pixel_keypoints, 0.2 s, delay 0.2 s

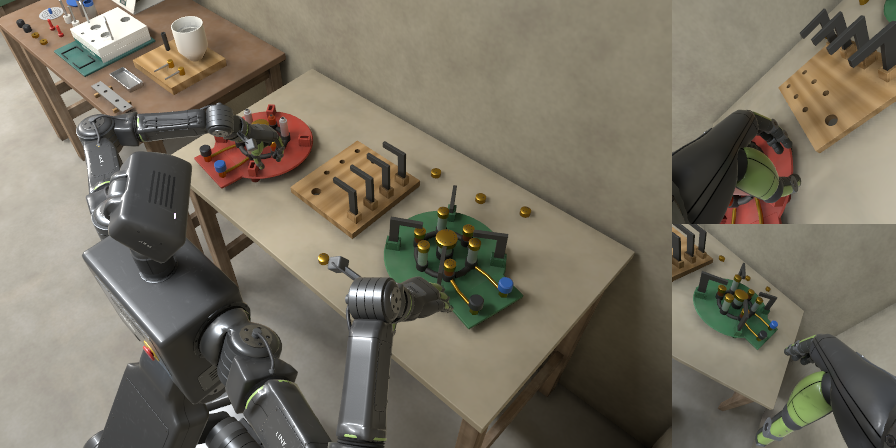R 134 172 1066, 6 64 76, 73 -55 41, 96, tips 15 -12 123, 21 106 124, 4 106 125, -13 107 122, -28 104 102. L -185 -175 1625, 6 64 77, -76 53 -38, 35, tips 15 -22 125, 24 -72 126, 7 -72 126, -10 -40 66, -21 -39 60. Base. Camera 2082, -6 -65 -76

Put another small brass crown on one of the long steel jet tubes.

R575583500 L449407468445457474464452464t500500500i500500500m500499500r500500500l500500500 B500500500
